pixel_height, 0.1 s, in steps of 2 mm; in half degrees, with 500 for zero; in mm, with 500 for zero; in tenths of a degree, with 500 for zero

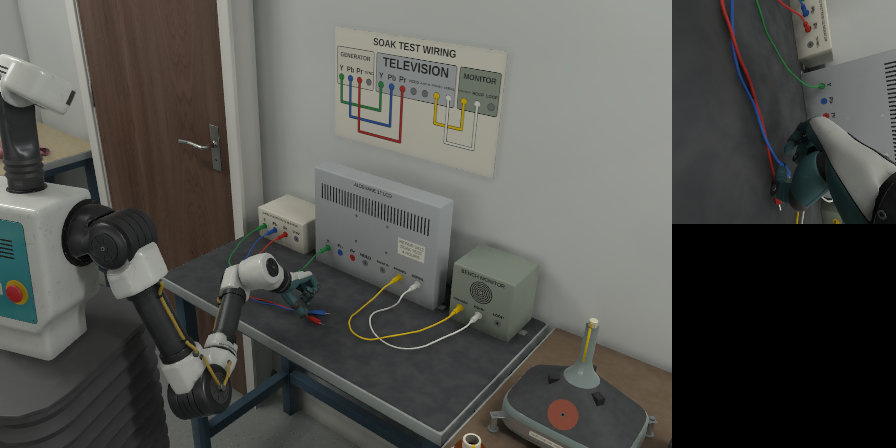R -65 909 1346, 53 85 -5, 14 -3 99, 10, tips 18 29 107, 17 65 108, 6 43 74, -10 40 66, -21 39 59. Base. Camera 1703, 0 44 90, 100 0 0

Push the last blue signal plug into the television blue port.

R308314391500499500501t500499500i500500500m500500500l500500500 B500500500
